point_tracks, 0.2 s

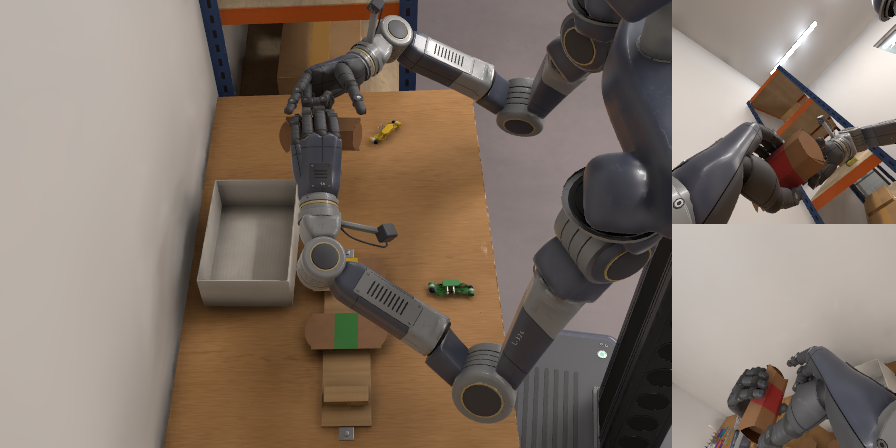R -19 -190 1399, -1 75 -66, -100 0 1, 72, tips 15 -13 123, 15 105 124, 7 43 74, -10 40 66, -21 39 60. L -20 -147 1371, -8 -53 84, -4 85 53, 47, tips 16 -12 124, 21 -75 125, 4 -73 124, -13 -77 121, -28 -77 109. Base. Camera 1993, -5 -65 -76
0: (325.0, 61.8, 1.478)
1: (351.4, 107.6, 1.398)
2: (295.5, 107.5, 1.400)
3: (0.015, -0.013, 0.123)
4: (0.015, 0.105, 0.124)
5: (0.007, 0.043, 0.074)
6: (-0.010, 0.040, 0.066)
7: (-0.021, 0.039, 0.060)
10: (328.5, 166.9, 1.270)
11: (322.2, 150.1, 1.389)
12: (323.6, 112.2, 1.353)
13: (0.016, -0.012, 0.124)
14: (0.021, -0.075, 0.125)
15: (0.004, -0.073, 0.124)
16: (-0.013, -0.077, 0.121)
17: (-0.028, -0.077, 0.109)
base: (0.000, 0.000, 0.000)

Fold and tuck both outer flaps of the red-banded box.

0: (329.4, 57.4, 1.482)
1: (355.8, 108.5, 1.412)
2: (300.2, 108.3, 1.413)
4: (0.015, 0.106, 0.124)
5: (0.007, 0.044, 0.074)
10: (334.8, 165.4, 1.279)
11: (328.7, 152.9, 1.398)
12: (329.9, 122.6, 1.375)
13: (0.015, -0.031, 0.121)
14: (0.022, -0.065, 0.124)
15: (0.004, -0.071, 0.123)
16: (-0.013, -0.074, 0.121)
17: (-0.027, -0.074, 0.109)
